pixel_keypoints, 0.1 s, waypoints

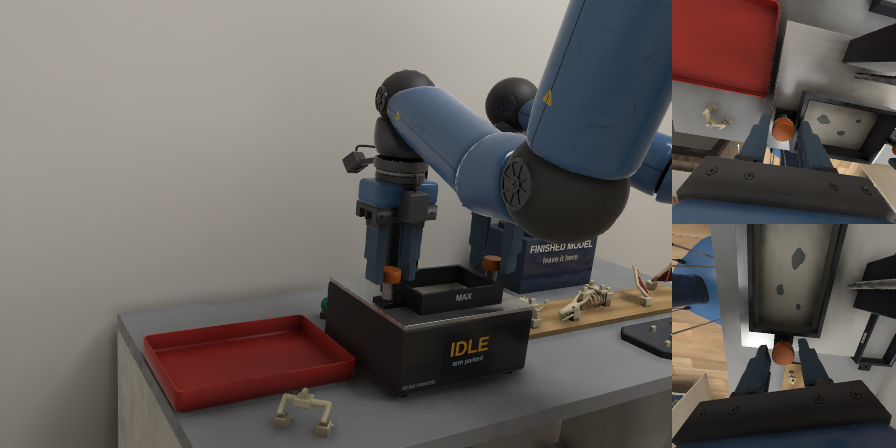R 228 52 961, -7 97 24, -71 -22 67, 40. L 72 62 873, -7 97 24, 87 -6 50, 40. Base. Camera 420, 7 -97 -24

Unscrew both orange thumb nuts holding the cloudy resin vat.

R665432499661556513649550485 L562437500560569488547571511 B500500500
